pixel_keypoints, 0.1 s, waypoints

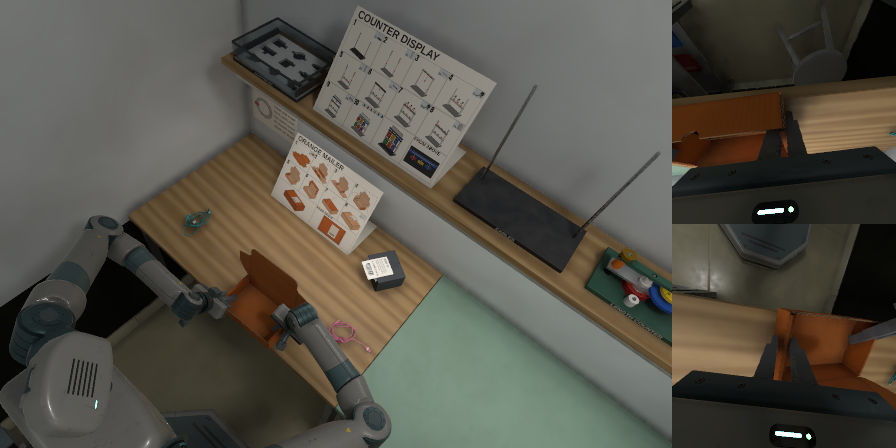R -189 357 1486, -37 35 86, -72 -70 -2, 21. L -367 256 1568, 29 6 95, -79 -54 27, 9. Base. Camera 2308, 11 -56 -82

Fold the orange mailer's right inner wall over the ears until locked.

R451648502449667502437649504 L378614506394607505398611507 B500500500
